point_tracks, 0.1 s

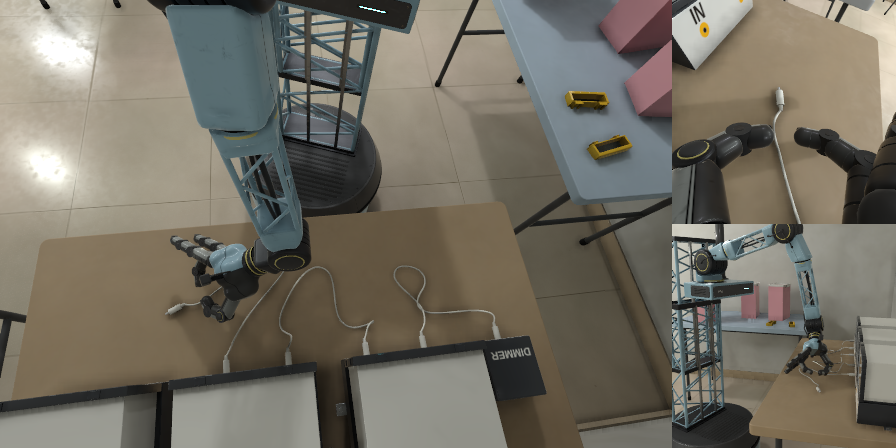R -301 153 816, -77 42 48, -38 -91 19, 22, tips 0 -24 158, 30 125 157, 0 21 160, -30 125 157. Camera 883, 7 -38 -92
0: (234.2, 272.6, 0.758)
1: (202.9, 300.6, 0.812)
2: (197.2, 283.0, 0.820)
3: (0.000, -0.024, 0.158)
4: (0.030, 0.125, 0.157)
5: (0.000, 0.021, 0.160)
6: (-0.030, 0.125, 0.157)

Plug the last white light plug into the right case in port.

0: (230.7, 274.1, 0.758)
1: (199.6, 302.1, 0.811)
2: (193.9, 284.4, 0.819)
4: (0.030, 0.125, 0.156)
5: (0.000, 0.022, 0.160)
